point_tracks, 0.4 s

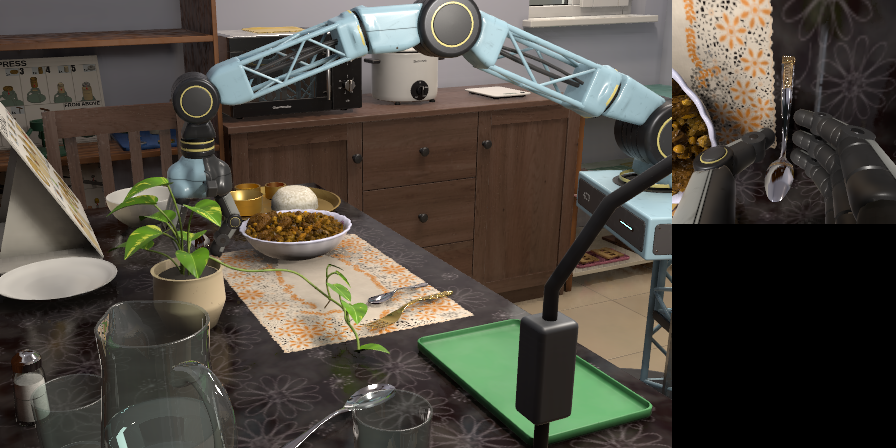R -246 42 1456, 0 95 32, -94 11 -32, 22, tips 0 -24 176, 30 21 178, 0 22 178, -30 21 178. Base. Camera 500, -1 -95 -30
0: (198.7, 183.5, 1.417)
1: (213.5, 244.5, 1.463)
2: (190.8, 247.1, 1.449)
3: (0.000, -0.024, 0.176)
4: (0.030, 0.021, 0.178)
5: (0.000, 0.022, 0.178)
6: (-0.030, 0.021, 0.178)
base: (0.000, 0.000, 0.000)

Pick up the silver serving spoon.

0: (198.8, 188.3, 1.420)
1: (213.5, 249.0, 1.466)
2: (190.8, 251.7, 1.452)
